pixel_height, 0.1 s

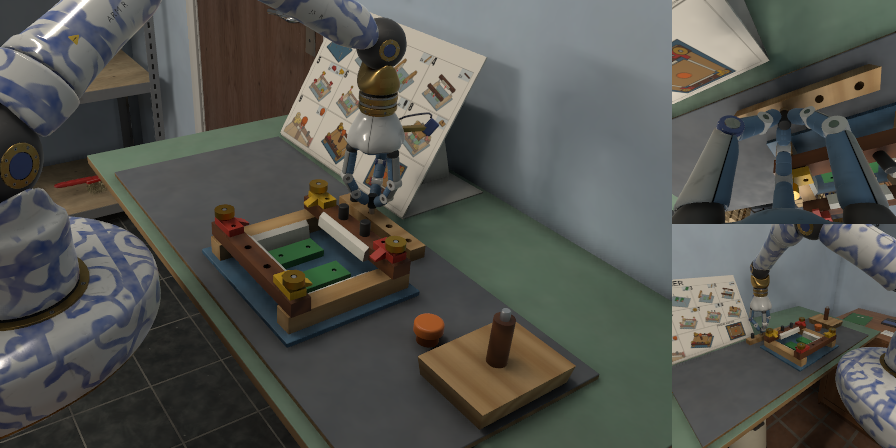R 78 546 1013, 1 100 -1, -31 0 -95, 10, tips 0 -13 146, 12 7 146, -12 6 146. Base. Camera 609, 2 51 86, 100 -3 0

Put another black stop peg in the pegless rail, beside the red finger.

R366178099500500500490t500511494i485492491m515492491
